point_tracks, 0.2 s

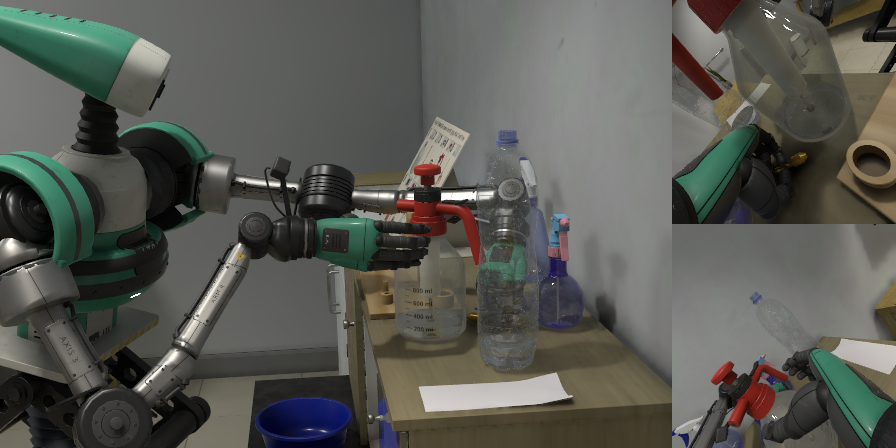R 96 8 1314, 73 -3 68, 68 12 -72, 79, tips 15 0 125, 21 94 125, 4 94 125, -13 95 122, -27 96 107. L 255 168 1413, 4 98 18, 39 -18 90, 0, tips 18 -35 106, 19 -54 108, 7 -44 64, -10 -41 58, -22 -41 52. Base. Camera 1331, -5 -98 -21
0: (341.1, 231.7, 1.232)
1: (375.1, 224.7, 1.350)
2: (423.1, 232.6, 1.278)
3: (0.015, 0.000, 0.125)
4: (0.021, 0.094, 0.125)
5: (0.004, 0.094, 0.125)
6: (-0.013, 0.095, 0.122)
7: (-0.027, 0.096, 0.107)
10: (490.5, 254.0, 1.391)
11: (492.4, 323.9, 1.422)
12: (489.6, 327.5, 1.404)
13: (0.018, -0.035, 0.106)
14: (0.019, -0.054, 0.108)
15: (0.007, -0.044, 0.064)
16: (-0.010, -0.041, 0.058)
17: (-0.022, -0.041, 0.052)
base: (0.000, 0.000, 0.000)

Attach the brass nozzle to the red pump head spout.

0: (340.8, 231.6, 1.232)
1: (374.7, 224.5, 1.350)
2: (422.9, 232.4, 1.278)
3: (0.015, -0.001, 0.125)
7: (-0.028, 0.096, 0.107)
10: (489.9, 249.5, 1.389)
11: (492.0, 319.6, 1.420)
12: (489.1, 323.1, 1.402)
13: (0.018, -0.039, 0.105)
14: (0.019, -0.051, 0.106)
15: (0.006, -0.044, 0.065)
17: (-0.021, -0.041, 0.052)
base: (0.000, 0.000, -0.001)
